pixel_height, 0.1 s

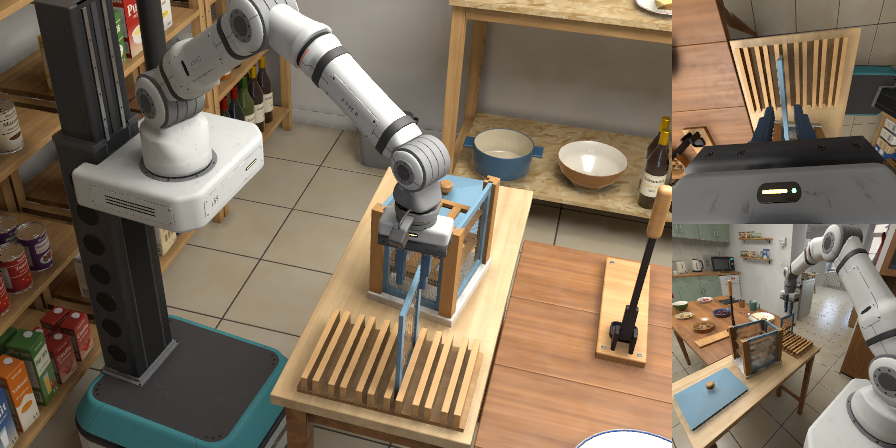R 126 891 1071, 0 100 0, -95 0 31, 28. Camera 1122, 0 59 81, 100 0 0

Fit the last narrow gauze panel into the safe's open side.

R411280226500500500500
